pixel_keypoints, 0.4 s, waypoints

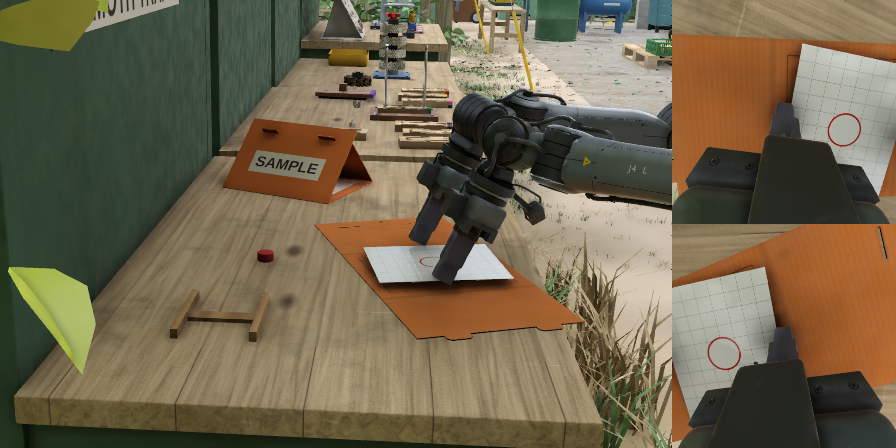R 136 18 1538, -44 87 22, -11 -30 95, 0. L 157 70 1370, -43 88 20, -12 -28 95, 0. Base. Camera 489, 2 -96 -29

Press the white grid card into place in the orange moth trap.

R609417501579521494573514496 L653457507613565503620573501 B500500500
